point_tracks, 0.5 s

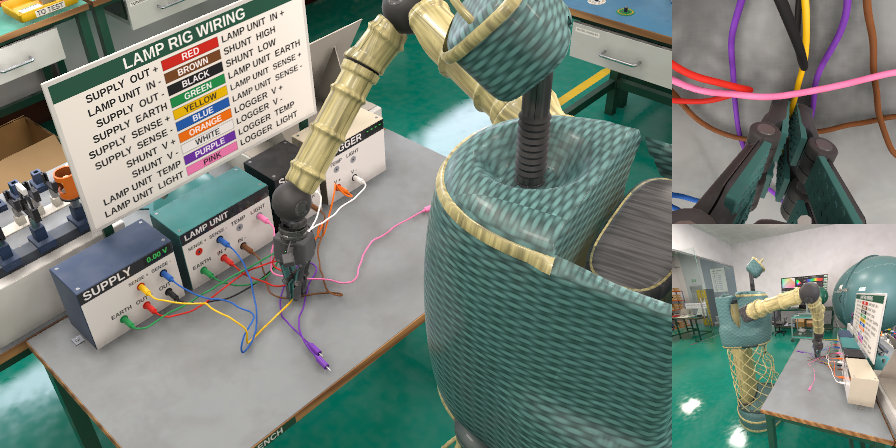R -91 150 1860, 2 86 51, 91 19 -36, 3. Base. Camera 2064, -8 -78 -62
0: (293.0, 243.8, 1.799)
1: (291.0, 286.6, 1.864)
2: (300.0, 288.9, 1.855)
base: (0.000, 0.000, 0.000)

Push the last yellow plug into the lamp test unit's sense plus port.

0: (289.9, 237.1, 1.734)
1: (290.9, 279.5, 1.806)
2: (299.2, 281.0, 1.800)
